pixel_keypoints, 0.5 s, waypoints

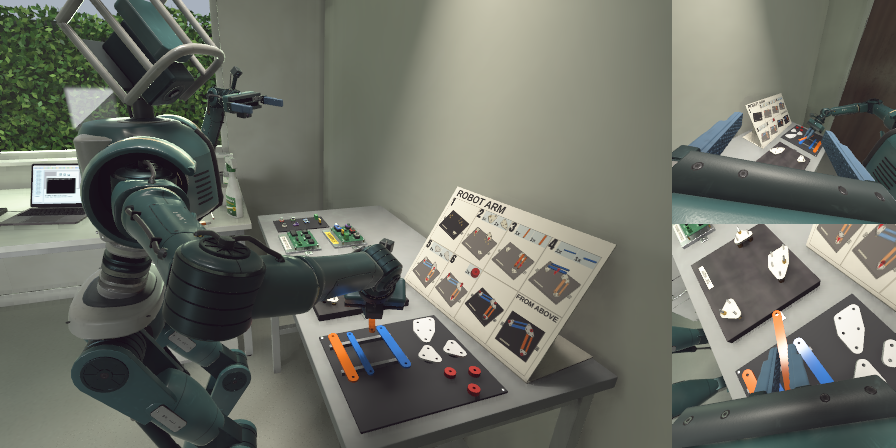R 75 179 782, 3 52 85, 100 4 -6, 12. L -207 -342 1080, 80 29 -53, -61 38 -70, 110. Base. Camera 523, 2 -93 -36

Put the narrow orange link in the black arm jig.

R504555628519591600526595589 B500500500
